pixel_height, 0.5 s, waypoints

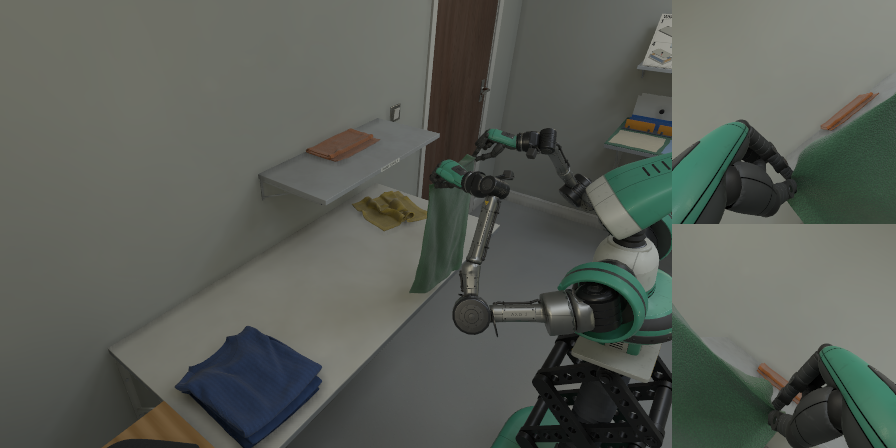R 450 650 1463, -60 75 30, -67 -67 34, 0, tips 15 32 124, 17 47 124, 6 45 63, -10 43 56, -22 42 51. L 286 651 1263, -39 74 54, 44 67 -60, 0, tips 15 -41 124, 17 -56 126, 6 -45 63, -10 -43 56, -22 -42 51. Base. Camera 1170, -1 53 85, 100 2 0

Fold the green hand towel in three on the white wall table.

R474156512t503525490i505476487m500500500r500500500l500500500 L436185511t503477489i504526487m500500500r500500499l500500500 B500500500
